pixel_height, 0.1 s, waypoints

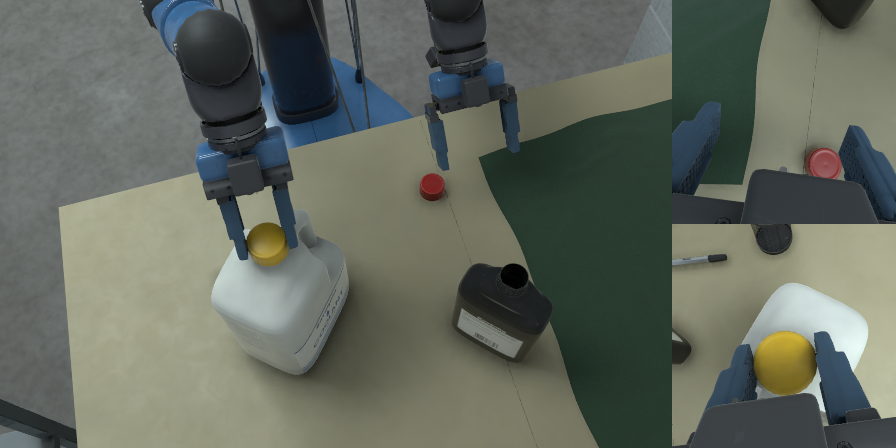R -139 733 331, 13 79 -60, -97 -1 -22, 46. L 134 898 536, 16 74 -65, -97 0 -24, 94. Camera 1006, -7 90 43, 100 8 0

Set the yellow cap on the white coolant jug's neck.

R264241270500580500490 L477151108501500500500
